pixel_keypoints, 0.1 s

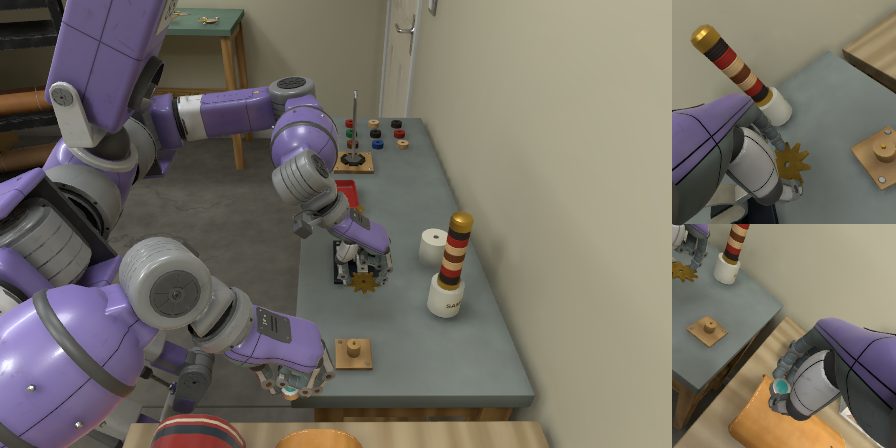R -55 191 554, -2 81 59, 99 -8 14, 17, tips 15 31 124, 24 62 125, 6 63 125, -10 43 55. L 49 97 809, -2 81 59, -100 0 -3, 24, tips 15 -19 124, 15 -72 125, 6 -44 63, -10 -42 56. Base. Camera 629, 2 -81 -59

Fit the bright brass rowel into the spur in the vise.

R449633500444739502463735498t501513496i499494499m499494497r500500500 L531496505518579505535579505t500488498i501512498m500500500r500500501 B500500500
